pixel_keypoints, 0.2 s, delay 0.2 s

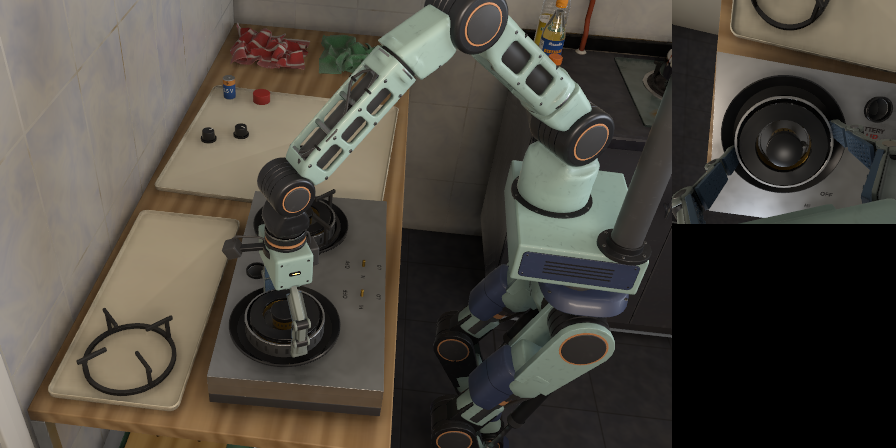R -87 164 1211, -5 78 63, -36 -60 71, 138. Base. Camera 1785, 5 -78 -62

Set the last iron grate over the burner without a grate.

R448551489463682489434584490
